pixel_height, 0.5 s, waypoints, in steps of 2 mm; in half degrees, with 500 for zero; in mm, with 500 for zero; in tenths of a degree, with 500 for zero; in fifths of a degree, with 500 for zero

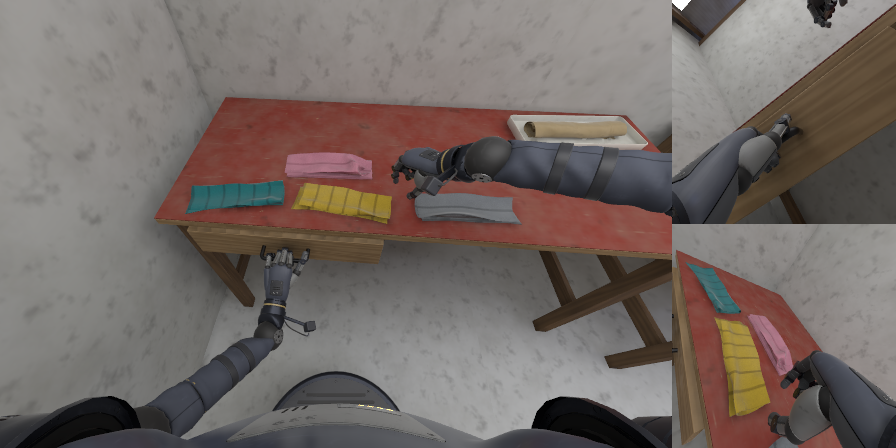R 161 475 450, -10 98 14, -56 -17 81, 22, tips 15 21 124, 15 72 125, 7 44 74, -10 40 66, -22 40 59. L -132 722 386, 10 49 87, -4 87 -48, 0, tips 63 -97 79, 22 -54 84, 5 -58 91, -12 -53 83, -30 -62 88. Base. Head 0 54. Camera 1396, 0 81 58, 100 0 0

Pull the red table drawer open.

R402186461500500500499t500500500i500500500m500500499r500500499l500500500 L290265336501498499500t501501501i500503495m500504494r500502495l500504498 B500500500 E499500
